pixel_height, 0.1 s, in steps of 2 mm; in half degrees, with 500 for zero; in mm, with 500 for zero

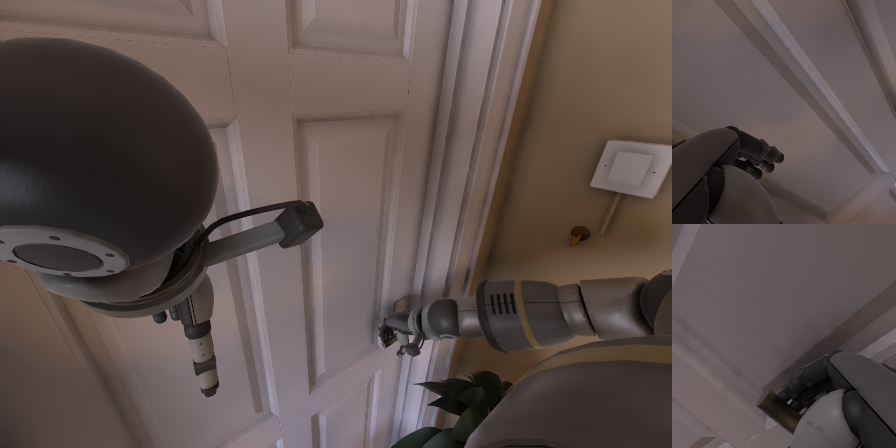R 136 553 492, -6 100 8, -57 -10 81, 37, tips 13 14 105, 18 65 106, 3 63 105, -10 63 102, -23 64 92. L -125 198 183, 0 100 0, 57 0 -82, 81, tips 13 10 103, 18 -89 104, 3 -90 105, -11 -90 102, -24 -88 86. Camera 1440, 0 42 91, 100 0 0

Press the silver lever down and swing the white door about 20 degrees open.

R390350432501500500492t500504500i500494500m500495500r500495500l500495500 L195338621
